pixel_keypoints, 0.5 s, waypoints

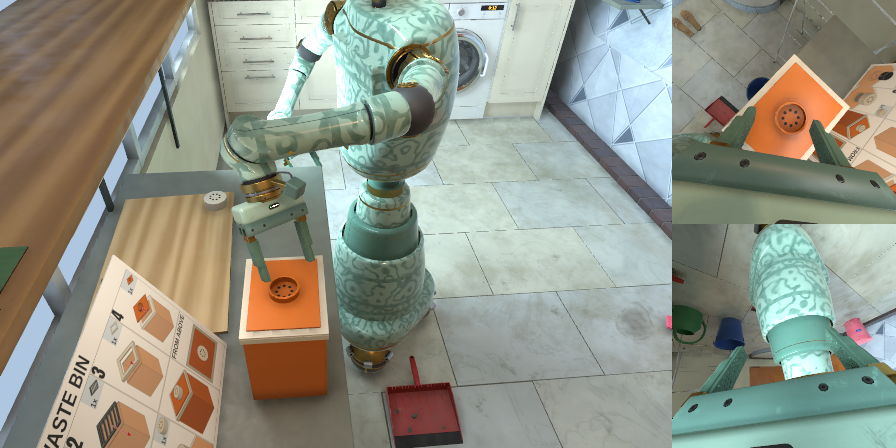R -102 -194 1777, 50 85 18, 63 -50 60, 110. L -83 68 811, 26 93 26, -82 36 -45, 76. Base. Camera 1672, 1 -77 -64

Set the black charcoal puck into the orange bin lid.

R455379500460432500483410500 L431446503429562503476529503 B500500500
